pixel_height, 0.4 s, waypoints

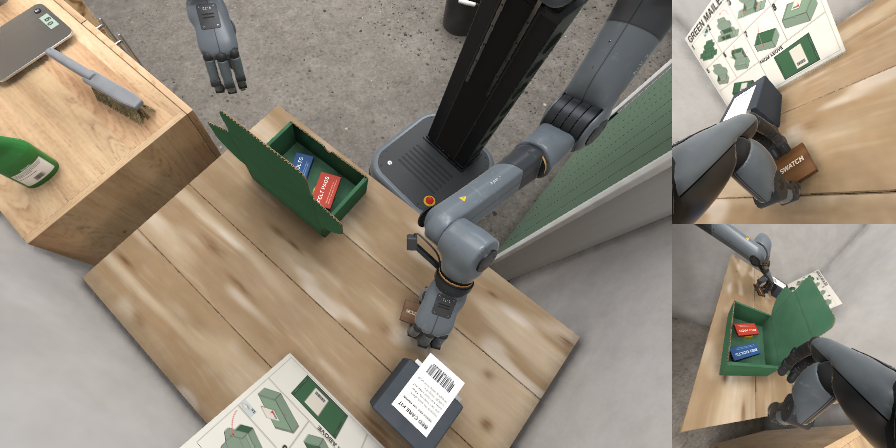R -216 546 520, -7 100 0, 25 1 -97, 40, tips 17 19 123, 26 75 125, 6 75 125, -15 75 121. L 159 738 58, 1 100 0, 31 -1 95, 40, tips 17 -15 123, 26 -71 124, 6 -72 124, -15 -73 121. Base. Camera 754, -2 94 34, 100 2 0

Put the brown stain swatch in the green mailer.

R234073208500500500499t500500500i500500500m500500500r500501500 L420313025500500500485t501479497i499512497m500507498r500502500 B500500500
